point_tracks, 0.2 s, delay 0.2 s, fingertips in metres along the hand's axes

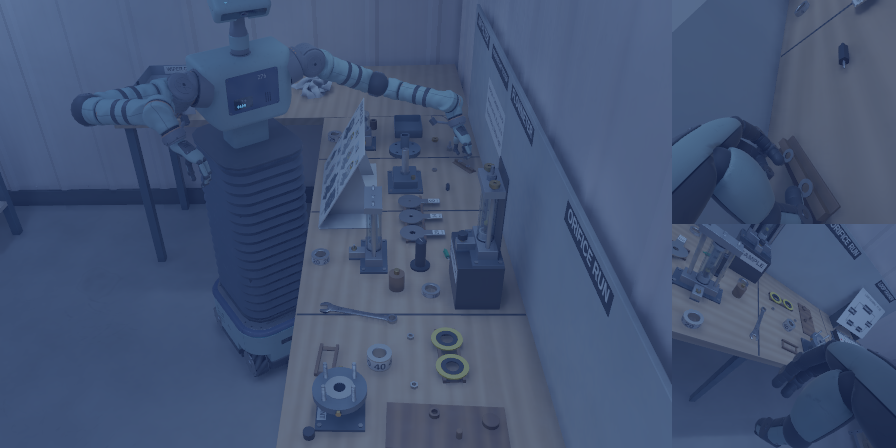R -365 -118 1689, 4 82 57, 79 32 -53, 31, tips 13 18 104, 20 61 105, 5 61 106. L 458 -242 2304, 4 82 56, -51 -47 72, 15, tips 14 -20 90, 14 -59 91, 5 -37 62. Base. Camera 1148, -4 -83 -56
0: (190.5, 138.5, 1.621)
1: (191.9, 176.1, 1.702)
2: (204.7, 181.6, 1.676)
3 thumb: (0.013, 0.018, 0.104)
4 index: (0.020, 0.061, 0.105)
5 middle: (0.005, 0.061, 0.106)
10: (463.0, 126.5, 2.236)
11: (457.6, 154.6, 2.317)
12: (463.8, 158.3, 2.291)
13 thumb: (0.014, -0.020, 0.090)
14 index: (0.014, -0.059, 0.091)
15 middle: (0.005, -0.037, 0.062)
base: (0.000, 0.000, 0.000)

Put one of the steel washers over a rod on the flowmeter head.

0: (190.4, 138.5, 1.621)
1: (191.8, 176.1, 1.702)
2: (204.7, 181.6, 1.676)
3 thumb: (0.012, 0.018, 0.105)
4 index: (0.020, 0.061, 0.106)
10: (461.6, 130.7, 2.249)
11: (456.4, 158.6, 2.329)
12: (462.4, 162.4, 2.303)
14 index: (0.014, -0.058, 0.091)
